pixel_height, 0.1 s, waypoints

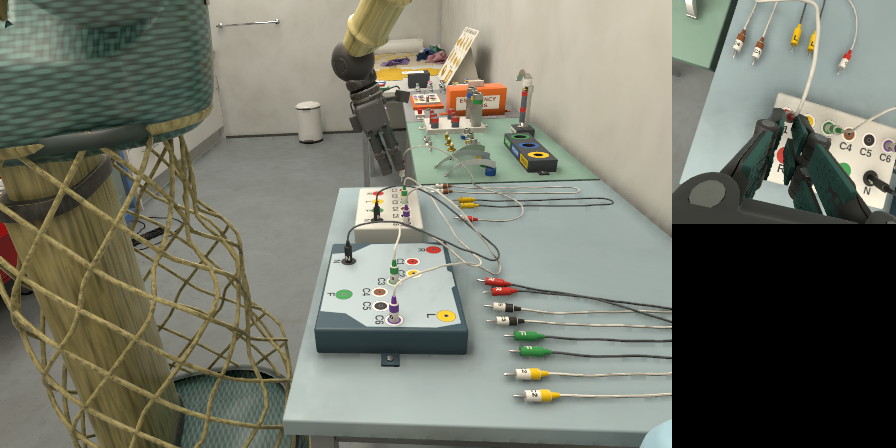R 100 319 952, 32 95 -3, -9 0 -100, 11. Base. Camera 424, -3 43 90, 100 7 0

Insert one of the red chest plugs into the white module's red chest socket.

R391166096500500497489 B500500500
